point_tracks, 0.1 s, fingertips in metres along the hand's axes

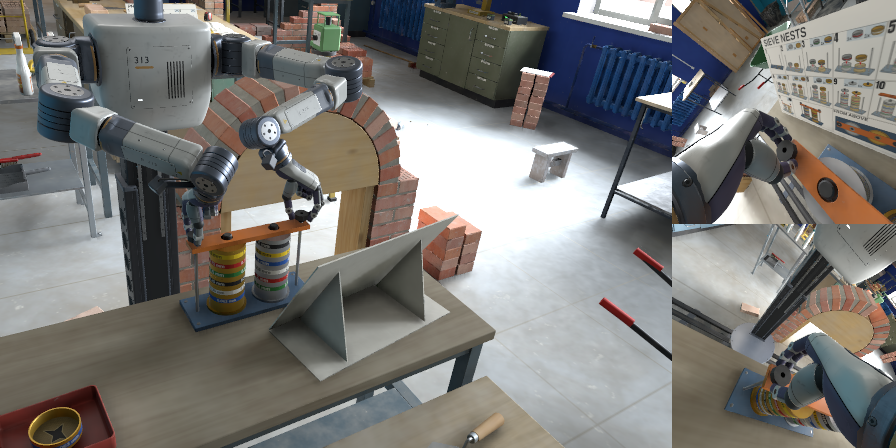R -303 24 1208, -10 87 48, -43 -47 77, 26, tips 16 25 124, 24 66 125, 6 66 125, -10 43 56, -22 42 51. L -83 -23 1336, -10 87 49, -99 -2 -16, 26, tips 16 -26 125, 24 -67 126, 6 -66 125, -10 -43 56, -22 -42 51. Base. Camera 856, 10 -87 -49
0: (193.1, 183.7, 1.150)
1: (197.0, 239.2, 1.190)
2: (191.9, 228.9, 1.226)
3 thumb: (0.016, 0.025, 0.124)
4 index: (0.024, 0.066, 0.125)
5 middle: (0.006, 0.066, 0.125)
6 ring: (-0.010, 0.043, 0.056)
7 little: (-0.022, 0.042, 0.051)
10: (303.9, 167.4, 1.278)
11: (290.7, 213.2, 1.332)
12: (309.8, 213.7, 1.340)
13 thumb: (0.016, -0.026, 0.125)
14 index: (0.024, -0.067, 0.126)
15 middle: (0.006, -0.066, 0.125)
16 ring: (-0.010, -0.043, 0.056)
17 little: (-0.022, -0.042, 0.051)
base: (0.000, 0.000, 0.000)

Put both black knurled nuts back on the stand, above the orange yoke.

0: (192.6, 184.8, 1.150)
1: (191.9, 238.6, 1.195)
2: (196.5, 231.5, 1.222)
3 thumb: (0.018, 0.042, 0.119)
4 index: (0.023, 0.057, 0.123)
5 middle: (0.006, 0.056, 0.122)
6 ring: (-0.010, 0.043, 0.055)
7 little: (-0.021, 0.041, 0.052)
10: (304.1, 168.3, 1.278)
11: (294.7, 212.6, 1.341)
12: (306.3, 216.1, 1.332)
13 thumb: (0.018, -0.043, 0.119)
14 index: (0.022, -0.058, 0.123)
15 middle: (0.006, -0.060, 0.123)
16 ring: (-0.010, -0.042, 0.056)
